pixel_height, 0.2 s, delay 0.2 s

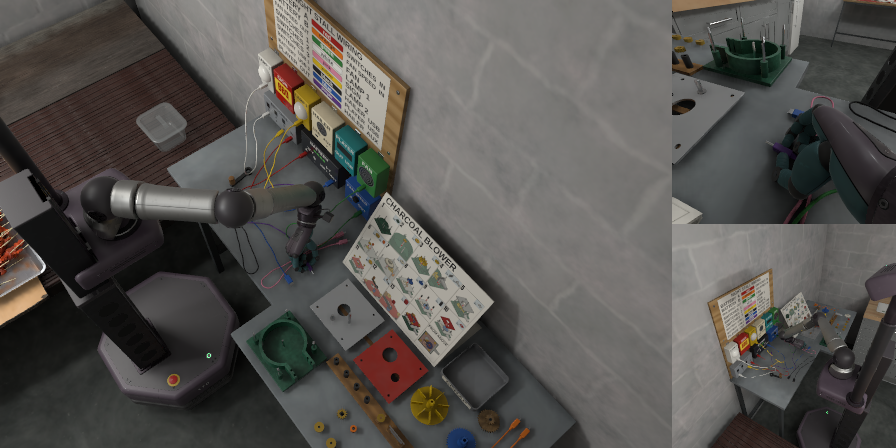R -60 1636 780, 33 84 -44, -75 -5 -66, 1, tips 18 34 106, 18 58 108, 6 44 75, -10 40 66, -22 39 60. Base. Camera 1634, 1 87 50, 100 -1 0

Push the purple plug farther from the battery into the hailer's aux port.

R309268000500500499499t501512494i502487492m500500497r500500497l501500497 B500500500
